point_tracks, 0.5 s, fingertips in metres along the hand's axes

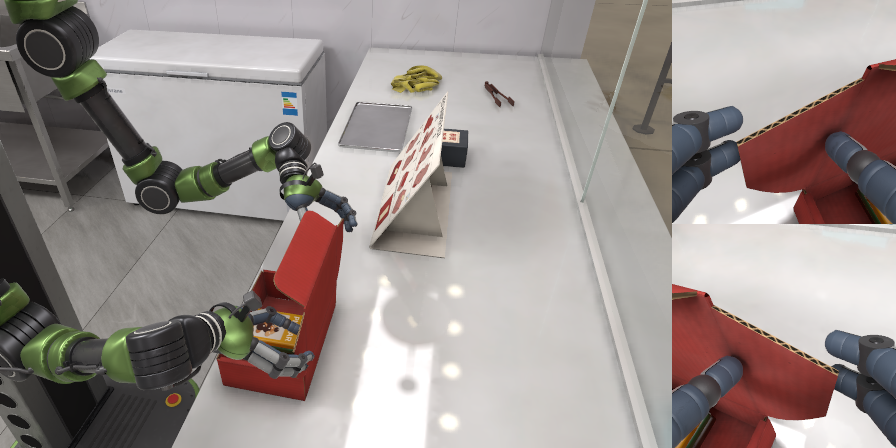R -62 196 862, 85 28 45, 23 57 -79, 50, tips 0 -34 145, 12 33 147, -12 33 147. L 7 15 1106, 68 72 -13, -62 47 -63, 50, tips 0 34 146, 12 -33 147, -12 -33 147. Base. Camera 1661, -1 -80 -60
0: (227.6, 329.2, 0.808)
1: (293.3, 327.6, 0.889)
2: (300.6, 359.8, 0.834)
3 thumb: (0.000, -0.034, 0.145)
4 index: (0.012, 0.033, 0.147)
5 middle: (-0.012, 0.033, 0.147)
10: (299.5, 189.4, 1.122)
11: (327.7, 238.2, 1.084)
12: (348.2, 222.1, 1.128)
13 thumb: (0.000, 0.034, 0.146)
14 index: (0.012, -0.033, 0.147)
15 middle: (-0.012, -0.033, 0.147)
base: (0.000, 0.000, 0.000)

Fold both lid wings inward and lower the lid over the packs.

0: (229.9, 287.3, 0.875)
1: (296.9, 314.6, 0.909)
2: (279.7, 344.1, 0.859)
3 thumb: (0.000, -0.033, 0.145)
4 index: (0.012, 0.032, 0.147)
5 middle: (-0.012, 0.033, 0.146)
10: (273.7, 207.8, 1.060)
11: (323.4, 245.1, 1.062)
12: (326.3, 225.5, 1.118)
13 thumb: (0.000, 0.032, 0.145)
14 index: (0.012, -0.031, 0.147)
15 middle: (-0.012, -0.034, 0.146)
